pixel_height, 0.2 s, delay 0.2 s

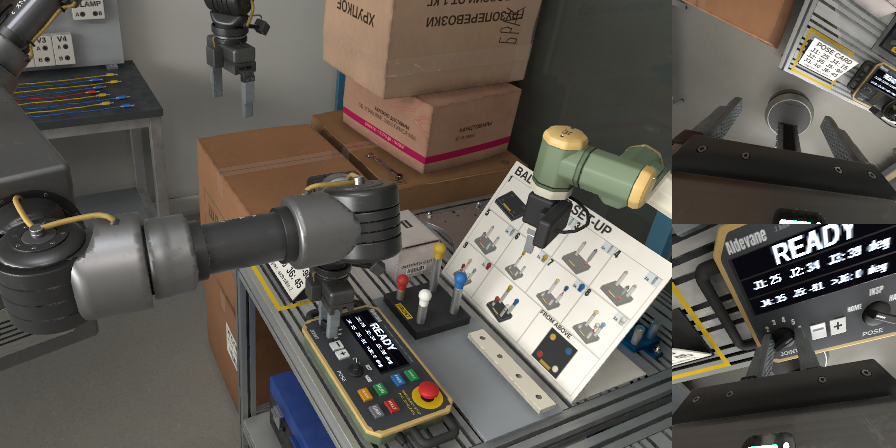R 35 811 930, 0 100 0, 38 0 -93, 29. L -179 485 1218, 0 100 0, 61 0 -80, 110. Base. Camera 862, 3 53 85, 100 -6 0

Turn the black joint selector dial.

R327324050500523501511 L231100376 B500500500
